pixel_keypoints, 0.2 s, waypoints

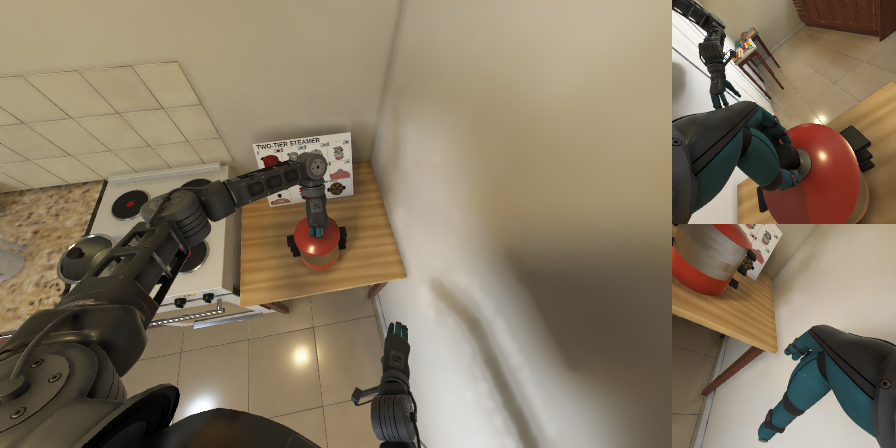R 165 366 669, 20 37 91, 23 -92 32, 96, tips 15 -12 123, 21 106 124, 4 106 125, -13 107 122. L -70 12 777, 1 44 90, -15 -89 44, 37, tips 15 -20 124, 24 -72 125, 6 -71 126, -11 -43 55. Base. Head 25 63. Camera 1750, 0 -45 -89

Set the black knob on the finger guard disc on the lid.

R555690500i500500500r500500500 L476477500473493499484513501t500503500i500496500m500495500r501503507 B500500500
